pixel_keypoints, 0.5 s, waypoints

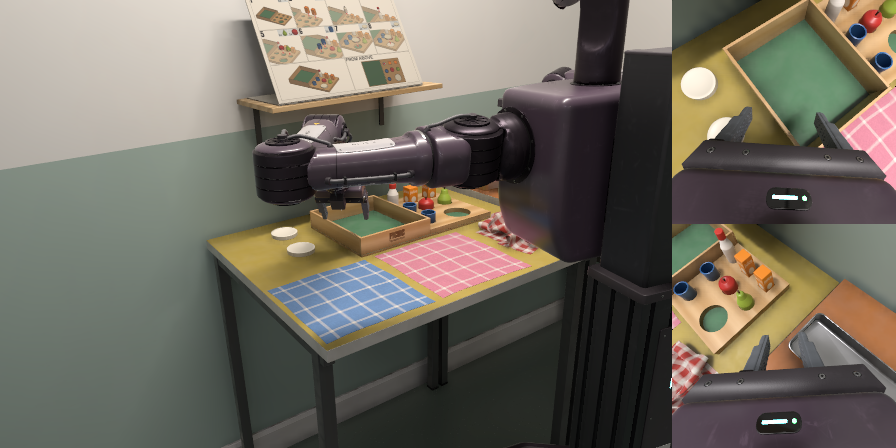R 449 -185 1609, -59 70 40, 19 -36 91, 41. L 23 -25 1338, 15 56 81, 98 1 -19, 90. Base. Camera 539, -6 -93 -35

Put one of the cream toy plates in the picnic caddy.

R681356500653408500651400500 L456466485485512491439515478 B500500500
